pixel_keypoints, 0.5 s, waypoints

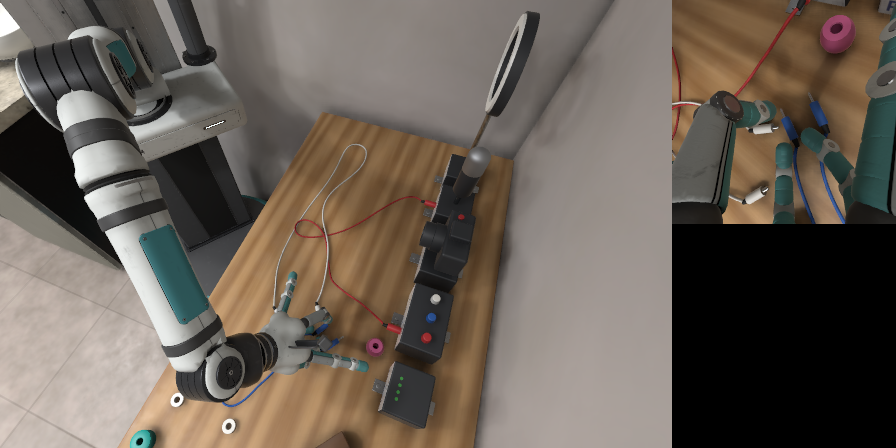R -34 209 665, 54 3 84, -57 75 34, 35, tips 0 -26 146, 111 -36 131, 15 21 146, -15 21 146, -112 -36 130. Camera 719, -1 -53 -85

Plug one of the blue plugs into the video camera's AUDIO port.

R442678534488642532475665528t500500500i502499498m499499500r500500500l499500499
